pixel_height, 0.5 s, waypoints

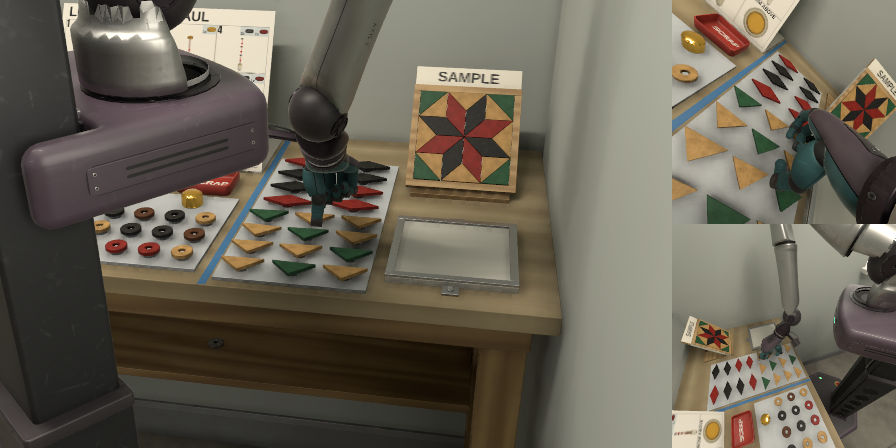R -24 567 1108, 0 100 -2, 13 2 99, 22, tips 17 21 107, 17 72 107, 6 43 74, -10 40 66, -21 39 60. Base. Camera 608, 0 46 89, 100 0 0

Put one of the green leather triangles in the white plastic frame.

R303226023500485500499t500500500i500500500m500500500r500500500l500500500 B500500500
